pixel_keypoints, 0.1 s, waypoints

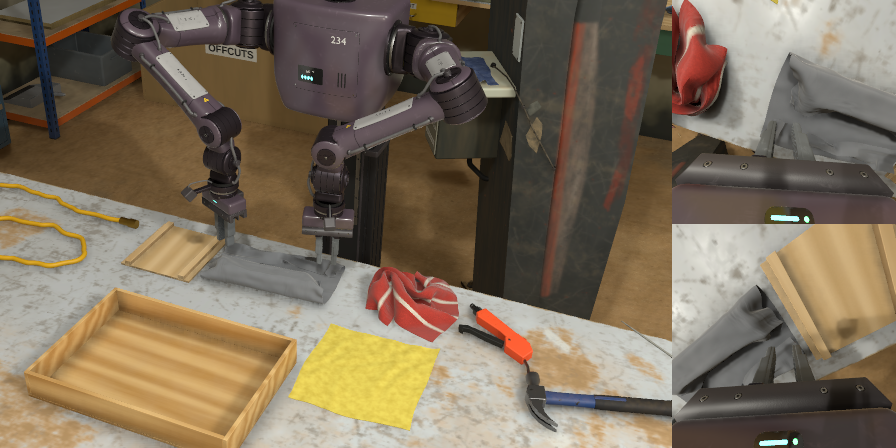R -257 31 1933, -4 85 53, -67 -41 62, 23. L -21 77 1878, -4 85 53, -100 -7 3, 22. Base. Camera 1114, 3 -85 -53

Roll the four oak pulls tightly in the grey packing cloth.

R391453505400524507385515503 L492481507481545508499549505 B501500500
